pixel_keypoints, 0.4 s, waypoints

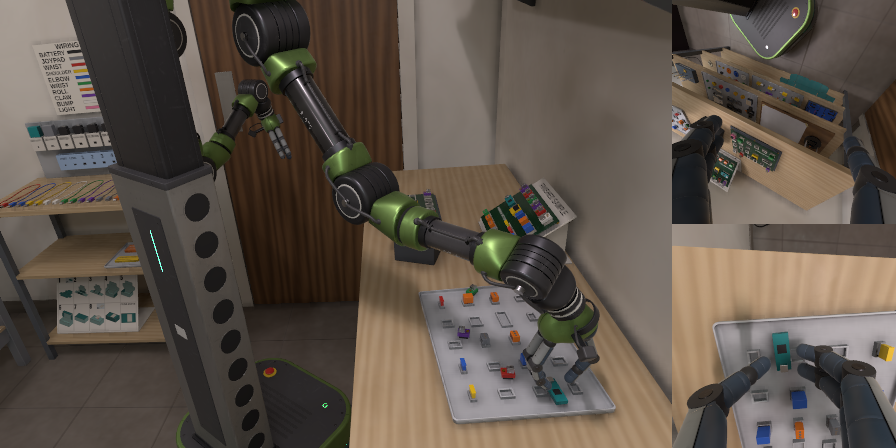R 377 260 813, 5 90 44, -100 7 -1, 28, tips 0 -23 145, 12 22 147, -12 21 146. L -169 -239 1633, 45 89 9, -2 -9 100, 126, tips 0 75 145, 12 -74 147, -12 -74 147. Base. Camera 679, -10 -89 -44

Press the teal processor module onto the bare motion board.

R729659514729740513705742513t500500500i500500500m500500500 L434348500452396500448393500 B500500500
